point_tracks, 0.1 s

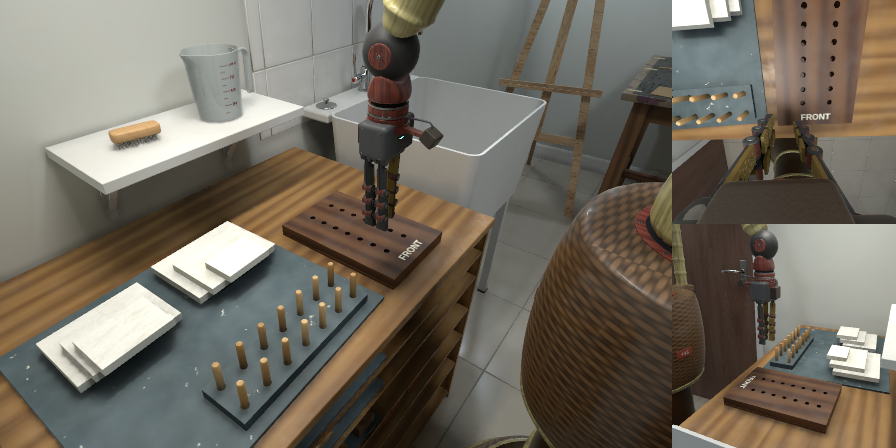R 85 -22 760, 2 82 57, 61 -46 64, 30. Base. Camera 1310, -1 -83 -56
0: (385.0, 150.4, 0.692)
1: (374.3, 217.4, 0.744)
2: (389.4, 205.0, 0.776)
base: (0.000, 0.000, 0.000)

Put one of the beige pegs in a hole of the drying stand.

0: (354.5, 165.1, 0.679)
1: (345.4, 232.5, 0.730)
2: (361.5, 219.3, 0.763)
